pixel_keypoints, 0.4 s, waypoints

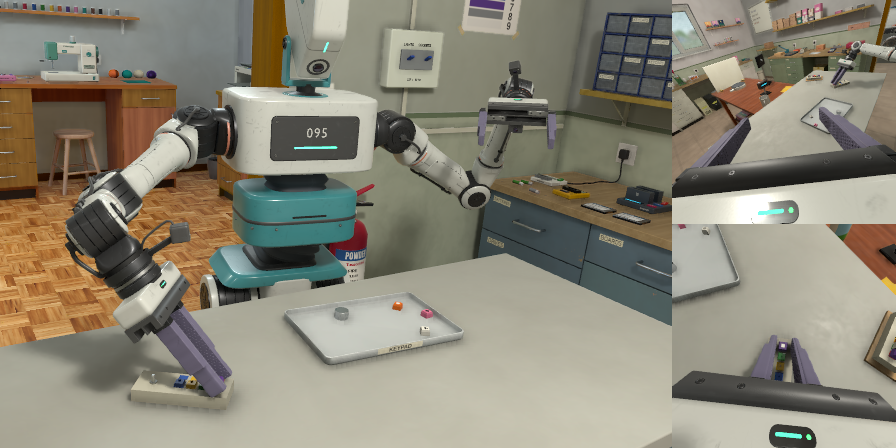R -163 213 878, 56 80 23, -6 31 -95, 26. L 374 -175 1328, -24 55 -80, -97 -8 24, 128. Base. Camera 518, 7 -95 -30

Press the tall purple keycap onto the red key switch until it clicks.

R328610495385698495377724495 L678337500
